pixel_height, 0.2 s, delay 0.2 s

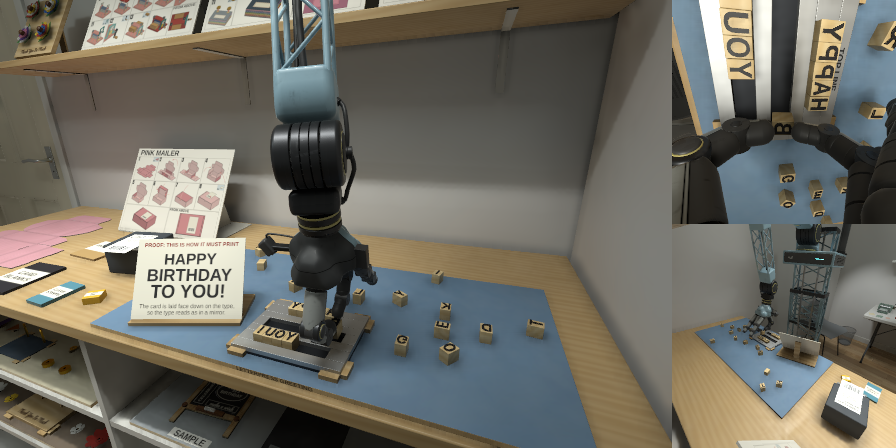R -14 325 476, 7 98 17, 36 -18 91, 17, tips 0 -22 157, 30 114 166, 0 18 160, -30 117 164. Camera 374, -1 31 95, 100 3 0

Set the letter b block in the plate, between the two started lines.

R336325043500500501497t500501499i500501499m500498499r500502499
